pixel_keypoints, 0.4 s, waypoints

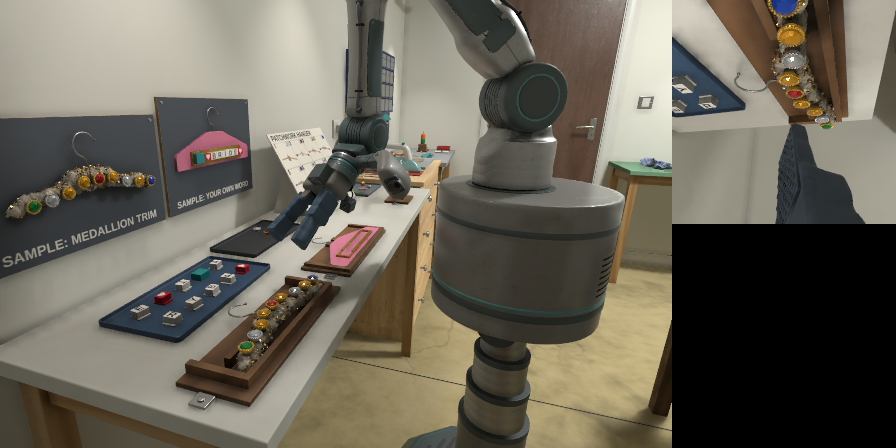R -63 26 683, -47 80 -38, 67 4 -75, 72. Base. Camera 350, 0 -96 -29

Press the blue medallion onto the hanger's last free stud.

R488420472436499482473504458 B500500500
